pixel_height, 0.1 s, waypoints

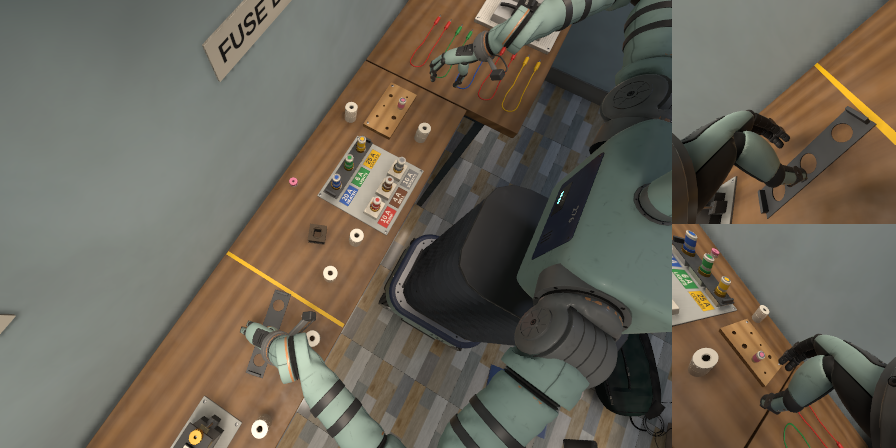R 306 708 627, 0 100 0, -93 0 37, 47, tips 12 10 105, 18 69 106, 3 69 106. L -151 808 -16, 0 100 0, 96 0 -29, 42, tips 13 -12 105, 18 -67 106, 3 -67 106. Base. Camera 860, 2 95 30, 100 -2 0

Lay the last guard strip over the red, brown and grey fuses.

R444079152500500500501t500500500i500500500m500500500 L265331037500499500502t500502500i500499500m500499500 B500500500
